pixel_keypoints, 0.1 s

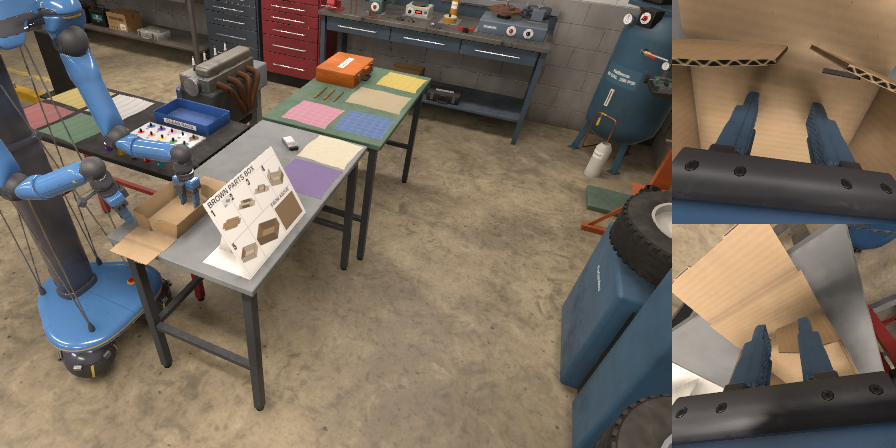R -733 -25 1547, 12 66 74, -72 -46 53, 30. L -586 -86 1779, -5 78 63, 92 28 -27, 50. Base. Camera 1093, 6 -78 -62

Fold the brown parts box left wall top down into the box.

R271457488293496493288487490 L350431503362472503347465503 B500500500
